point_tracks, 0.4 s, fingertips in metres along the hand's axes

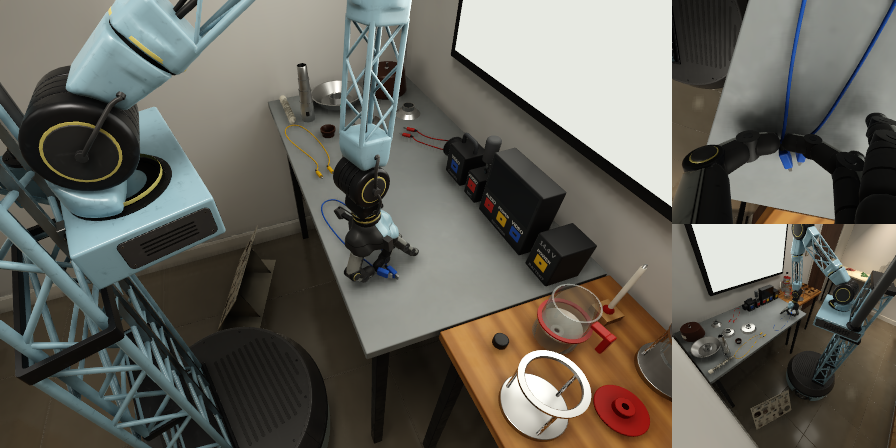R 94 108 919, 17 69 70, 75 -55 37, 1, tips 0 -17 157, 30 111 168, 0 7 160, -30 104 173. Base. Camera 1562, -6 -69 -72
0: (368.8, 234.5, 0.835)
1: (371.0, 270.8, 0.916)
2: (377.2, 265.5, 0.923)
3 thumb: (0.000, -0.017, 0.157)
4 index: (0.030, 0.111, 0.168)
5 middle: (0.000, 0.007, 0.160)
6 ring: (-0.030, 0.104, 0.173)
base: (0.000, 0.000, 0.000)

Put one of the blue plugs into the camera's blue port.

0: (384.7, 251.3, 0.786)
1: (385.3, 288.3, 0.866)
2: (391.8, 283.1, 0.873)
3 thumb: (0.000, -0.014, 0.157)
4 index: (0.030, 0.102, 0.173)
5 middle: (0.000, 0.001, 0.157)
6 ring: (-0.030, 0.111, 0.168)
